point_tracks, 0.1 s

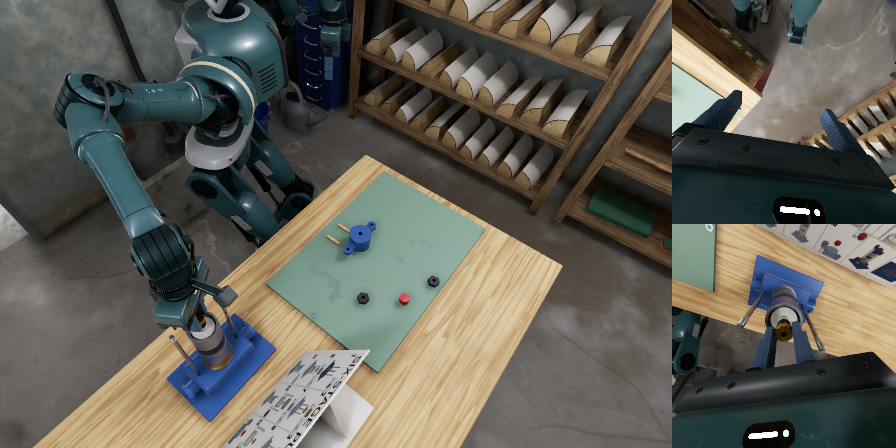R -246 166 738, -3 61 79, -10 79 -61, 23. L -10 -457 1186, -2 61 79, 16 -78 60, 110. Base. Camera 937, 2 -61 -79
0: (177.5, 283.2, 0.642)
1: (199.8, 305.5, 0.751)
2: (192.4, 328.0, 0.725)
10: (332.2, 20.6, 1.091)
11: (335.2, 50.3, 1.225)
12: (327.4, 75.4, 1.147)
base: (0.000, 0.000, 0.000)

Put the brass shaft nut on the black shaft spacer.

0: (177.6, 283.6, 0.643)
1: (200.5, 312.6, 0.743)
2: (192.1, 321.1, 0.733)
10: (332.3, 20.6, 1.090)
11: (335.2, 50.4, 1.225)
12: (327.5, 75.5, 1.146)
